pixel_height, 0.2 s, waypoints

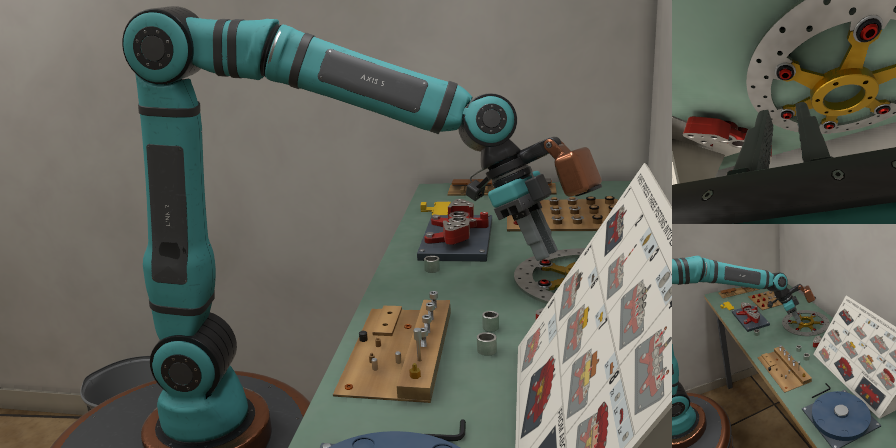R 298 433 1055, 33 88 -34, 61 7 79, 25. Camera 505, -3 32 95, 100 9 0

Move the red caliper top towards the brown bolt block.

R564261067491543493500
